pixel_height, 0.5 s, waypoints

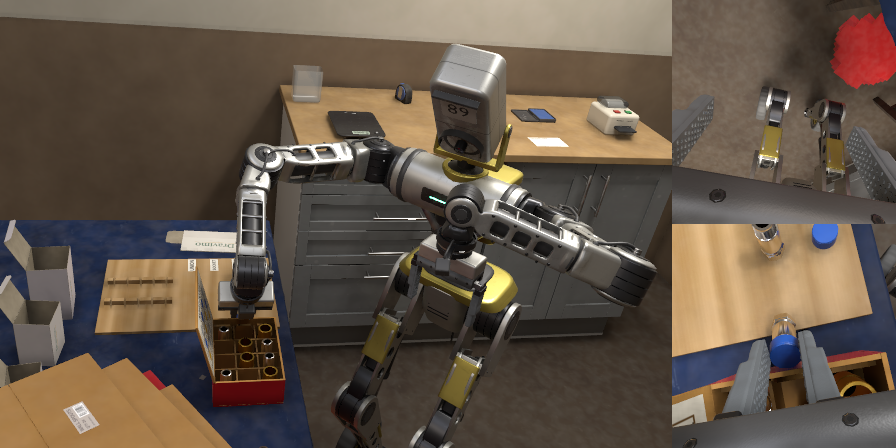R -104 929 1168, -10 87 49, 98 1 18, 25. L 274 732 996, 0 100 0, -80 0 59, 110. Base. Camera 995, 5 50 86, 99 -11 0

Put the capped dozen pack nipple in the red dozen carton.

R242295111498500500475 B500500500
